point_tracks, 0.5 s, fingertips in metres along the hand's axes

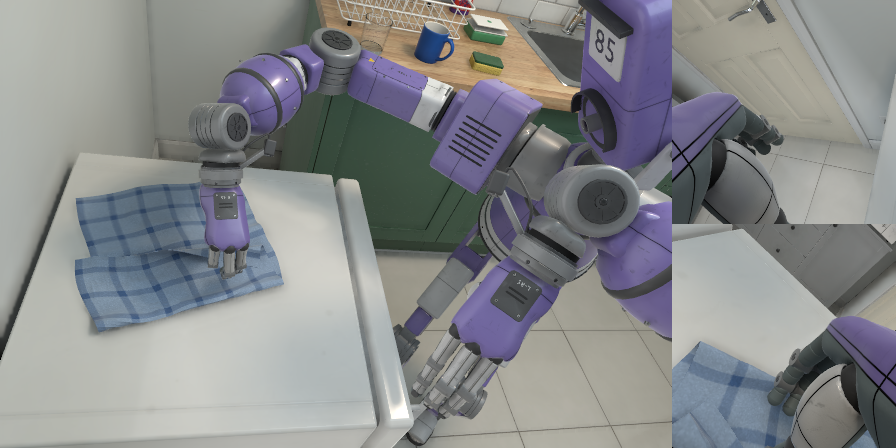R -178 62 762, -26 66 70, 29 75 -59, 35, tips 15 11 125, 23 61 125, 7 61 125, -10 40 67. L 128 148 524, -23 67 71, 59 -48 64, 96, tips 15 12 123, 21 -106 124, 4 -106 125, -13 -107 122. Camera 1510, 23 -67 -71
0: (235.2, 211.2, 0.678)
1: (224.8, 247.3, 0.779)
2: (229.9, 274.0, 0.746)
3 thumb: (0.015, 0.011, 0.125)
4 index: (0.023, 0.061, 0.125)
5 middle: (0.007, 0.061, 0.125)
6 ring: (-0.010, 0.040, 0.067)
10: (497.9, 294.6, 0.439)
11: (468.2, 321.6, 0.561)
12: (423.6, 390.0, 0.486)
13 thumb: (0.015, 0.012, 0.123)
14 index: (0.021, -0.106, 0.124)
15 middle: (0.004, -0.106, 0.125)
16 ring: (-0.013, -0.107, 0.122)

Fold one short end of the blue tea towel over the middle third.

0: (238.6, 218.8, 0.692)
1: (231.3, 258.3, 0.788)
2: (233.9, 273.8, 0.768)
3 thumb: (0.015, 0.032, 0.124)
4 index: (0.023, 0.059, 0.125)
5 middle: (0.007, 0.059, 0.124)
6 ring: (-0.010, 0.040, 0.066)
10: (497.8, 294.6, 0.439)
11: (468.0, 321.6, 0.561)
12: (423.5, 390.0, 0.486)
